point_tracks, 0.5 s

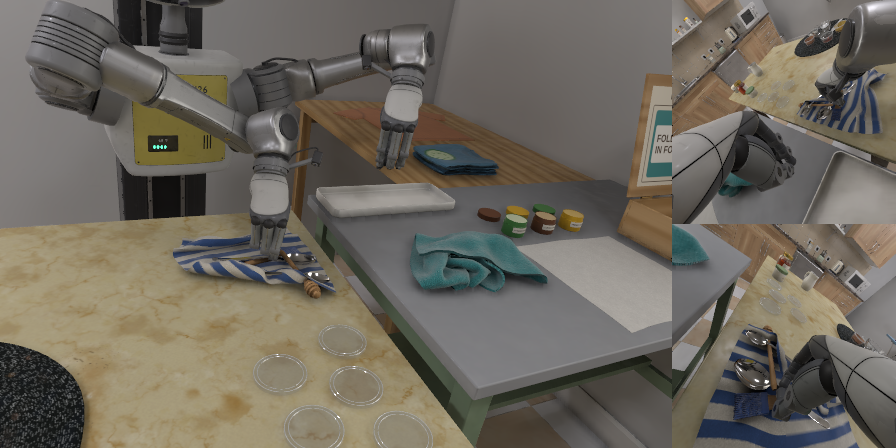R -117 59 923, -13 89 43, 7 44 -89, 0, tips 18 42 122, 19 57 123, 7 47 75, -11 44 68. L 98 -125 999, -12 85 52, 11 -51 85, 0, tips 18 -47 133, 26 -57 136, 6 -55 134, -11 -55 131. Base. Camera 1245, 13 -89 -44
0: (276.5, 195.2, 0.871)
1: (271.7, 252.4, 0.932)
2: (271.2, 257.8, 0.914)
3: (0.018, 0.042, 0.122)
4: (0.019, 0.057, 0.123)
5: (0.007, 0.047, 0.075)
6: (-0.011, 0.044, 0.068)
10: (395.2, 101.5, 0.937)
11: (384.6, 158.2, 1.008)
12: (384.3, 162.2, 0.991)
13: (0.018, -0.047, 0.133)
14: (0.026, -0.057, 0.136)
15: (0.006, -0.055, 0.134)
16: (-0.011, -0.055, 0.131)
base: (0.000, 0.000, 0.000)

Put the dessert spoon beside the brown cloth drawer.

0: (276.0, 192.2, 0.872)
1: (271.3, 249.4, 0.933)
2: (270.8, 254.8, 0.915)
3: (0.019, 0.051, 0.119)
4: (0.021, 0.049, 0.120)
5: (0.007, 0.047, 0.071)
6: (-0.011, 0.045, 0.062)
10: (395.2, 101.5, 0.937)
11: (384.6, 158.1, 1.008)
12: (384.3, 162.2, 0.991)
13: (0.018, -0.048, 0.132)
14: (0.026, -0.054, 0.135)
